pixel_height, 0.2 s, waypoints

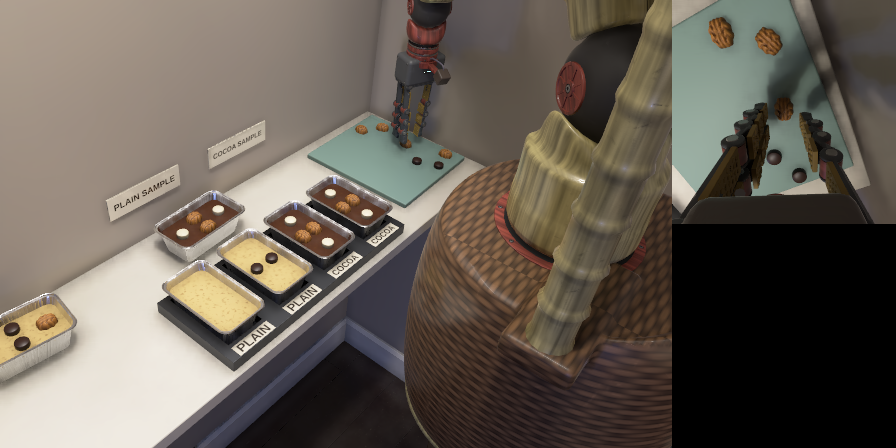R 214 739 1229, 0 100 0, 88 0 48, 35. Base. Camera 796, 4 64 77, 100 -7 0

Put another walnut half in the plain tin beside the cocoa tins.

R408133043501499500500 B500500500
